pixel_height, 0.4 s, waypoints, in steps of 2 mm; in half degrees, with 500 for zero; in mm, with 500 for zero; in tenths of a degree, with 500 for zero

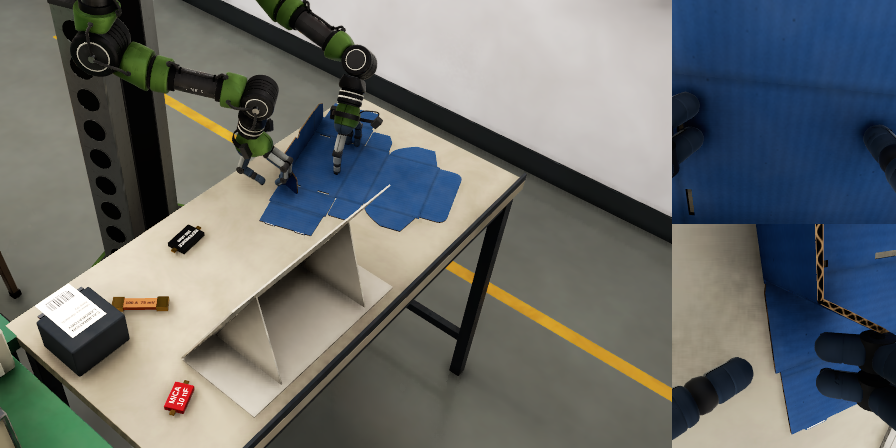R -86 1180 1358, 39 91 -14, 85 -41 -31, 34, tips 0 -26 129, 12 25 131, -12 25 130. L 87 1194 1495, 1 100 0, -34 1 -94, 101, tips 0 60 145, 12 -59 146, -12 -58 146. Base. Camera 2012, 4 69 72, 100 -5 0

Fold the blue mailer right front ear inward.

R278171420500500500485t500508500i500492500m500493500 L342156402501500501498t500499501i500502501m500502501 B500500500
